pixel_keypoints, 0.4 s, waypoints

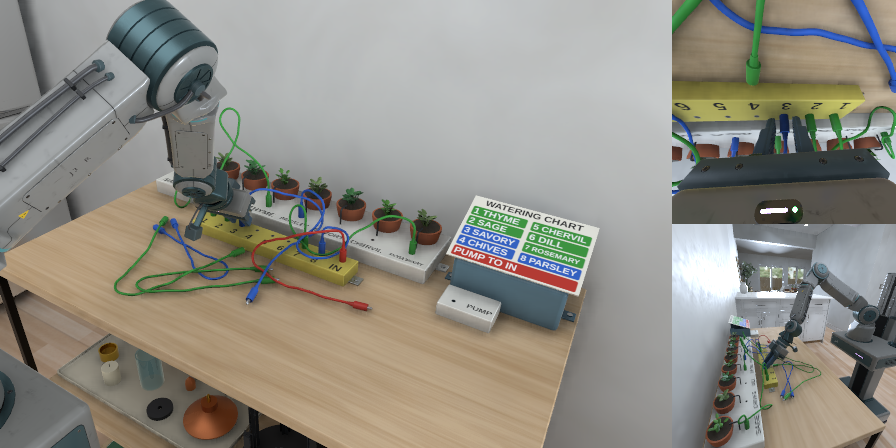R -204 -12 1141, 19 35 92, -94 -21 27, 23. Base. Camera 625, 4 -86 -51

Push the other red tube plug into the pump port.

R380455494410492495395486494 B500500500
